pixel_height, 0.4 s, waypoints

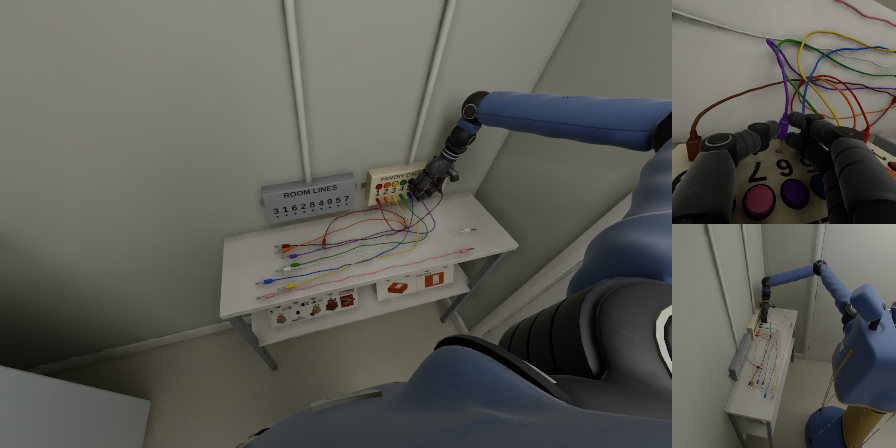R 339 667 748, -29 95 -5, -90 -30 -31, 7, tips 0 -16 176, 15 14 178, -15 12 178. Base. Head -22 48. Camera 792, 0 75 67, 100 0 0

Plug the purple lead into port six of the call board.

R419192127500500500493t500518492i500485493m500487495 B500500500
